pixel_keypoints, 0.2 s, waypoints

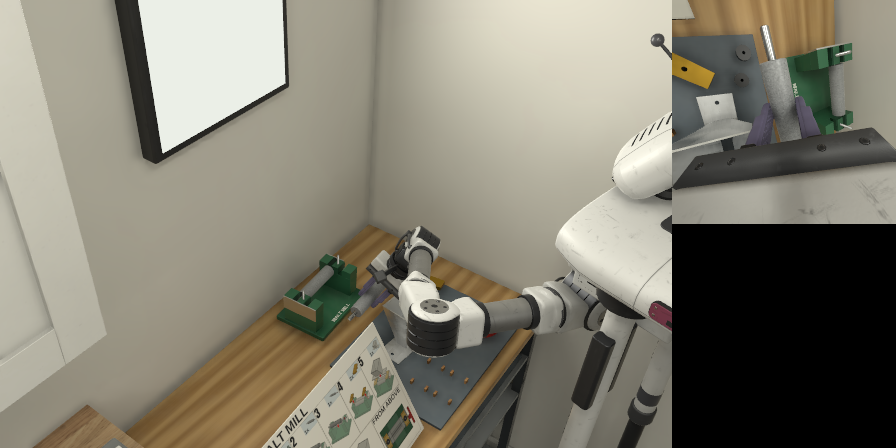R 83 180 1837, -52 60 61, -72 -69 7, 31. Base. Camera 1432, 1 -79 -62

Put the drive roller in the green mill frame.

R547558519519597519514587517 B500500500
